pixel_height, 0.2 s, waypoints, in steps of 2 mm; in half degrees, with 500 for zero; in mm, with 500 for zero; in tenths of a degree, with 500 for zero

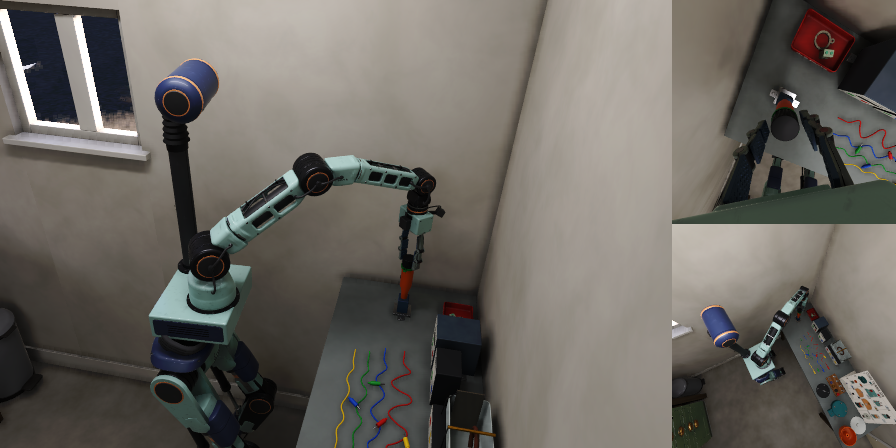R 280 965 1368, -1 100 0, 51 0 -86, 56. Base. Camera 1186, 2 52 85, 100 -4 0

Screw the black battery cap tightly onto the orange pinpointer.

R409257111500472500500 B500500500
